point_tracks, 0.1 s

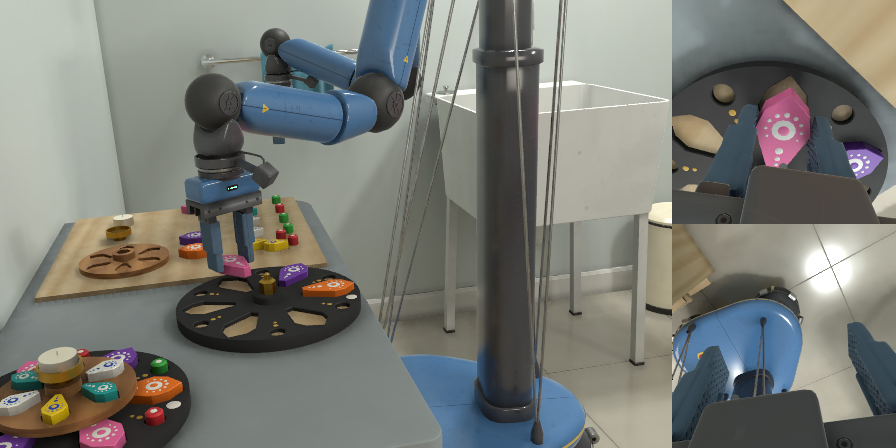R -133 -223 1848, 6 95 30, 14 -30 94, 94. L -151 48 1055, 6 95 30, 76 -24 60, 41. Base. Camera 1207, -6 -95 -30
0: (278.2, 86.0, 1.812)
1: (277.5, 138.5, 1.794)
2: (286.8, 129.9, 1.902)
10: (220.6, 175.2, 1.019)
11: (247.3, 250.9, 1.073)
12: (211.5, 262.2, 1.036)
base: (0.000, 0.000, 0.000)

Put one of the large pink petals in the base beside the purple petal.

10: (221.8, 185.1, 1.023)
11: (245.9, 260.9, 1.075)
12: (215.0, 270.8, 1.043)
